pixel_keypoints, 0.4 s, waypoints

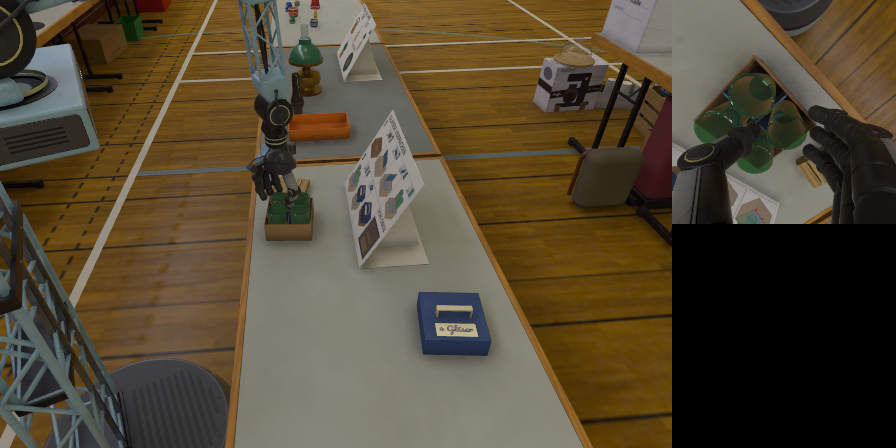R -167 -84 1403, -1 78 63, -70 -46 55, 66, tips 0 -43 176, 30 40 178, 0 46 179, -30 40 178. Base. Camera 893, -1 -79 -62

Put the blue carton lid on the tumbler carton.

R441396486454461482434438492t500489500i500511500m500509499r500512500 B500500500
